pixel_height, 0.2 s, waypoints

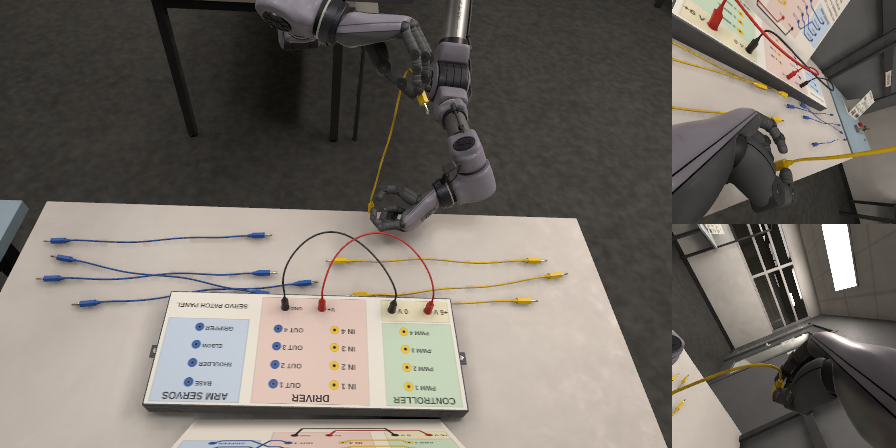R 136 409 573, 52 68 -51, 84 -53 16, 0, tips 15 38 124, 21 59 126, 5 48 123, -11 50 122, -29 51 109. L 112 761 640, -91 15 38, 27 -48 84, 10, tips 15 -29 109, 22 -64 110, 5 -43 73, -11 -41 65, -27 -38 59. Base. Camera 839, 3 79 61, 100 -4 0

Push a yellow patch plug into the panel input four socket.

R415087430500500500499t503509497i499489496m500501501r500500500l500500500 L380205081500500500499t500500500i500500500m500500501r500500501l500500500
